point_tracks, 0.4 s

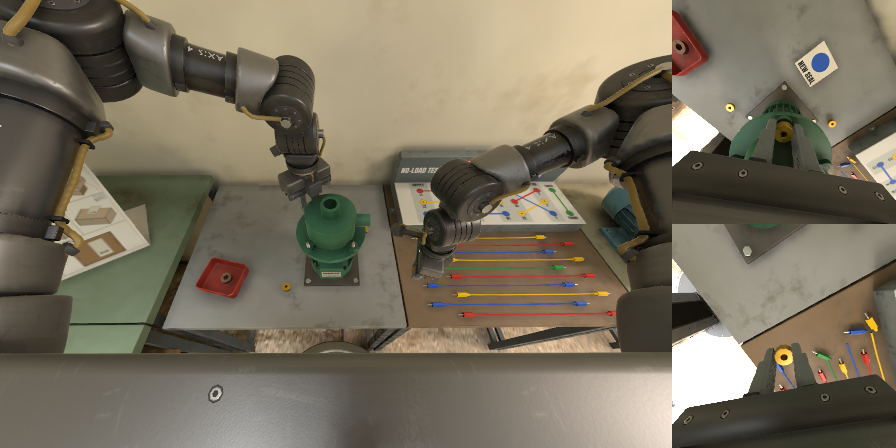R 212 121 585, 0 57 82, 27 -79 55, 22. L -69 -49 586, 0 57 82, 81 -48 34, 22. Base. Head 0 55. Camera 668, 0 -57 -82
0: (432.4, 247.2, 0.487)
1: (415.4, 276.7, 0.574)
2: (416.5, 262.1, 0.597)
10: (303.1, 168.8, 0.488)
11: (315.4, 200.6, 0.593)
12: (301.7, 207.9, 0.579)
base: (0.000, 0.000, 0.000)
head: (-0.002, 0.960)

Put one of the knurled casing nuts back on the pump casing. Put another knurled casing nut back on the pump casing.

0: (442.7, 235.3, 0.455)
1: (421.5, 263.3, 0.550)
2: (426.3, 258.4, 0.558)
10: (302.7, 168.5, 0.489)
11: (311.6, 202.2, 0.590)
12: (305.0, 205.6, 0.584)
